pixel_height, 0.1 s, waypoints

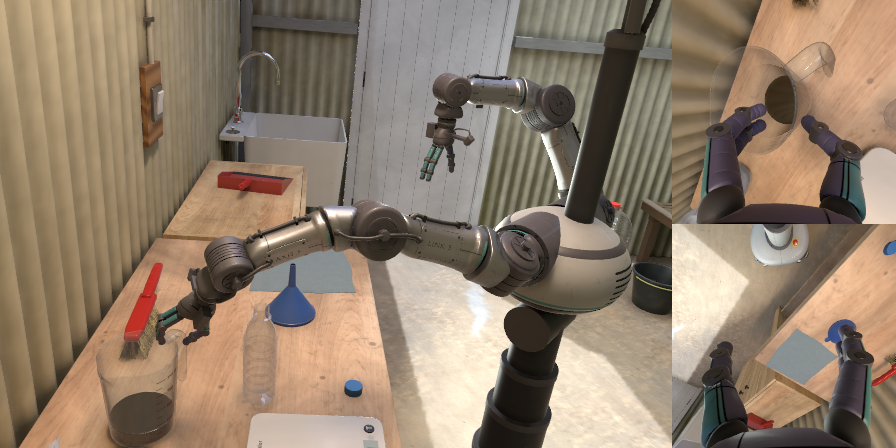R 244 327 1129, 0 100 0, -68 0 -73, 83, tips 0 -50 96, 8 49 97, -8 49 97. L -212 513 735, -51 85 13, 81 42 41, 28, tips 0 20 96, 8 -20 97, -8 -20 97. Camera 676, 3 38 92, 100 -8 0

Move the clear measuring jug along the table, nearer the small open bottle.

R438171348 L175345148500500500496t500497500i500503500m500503500
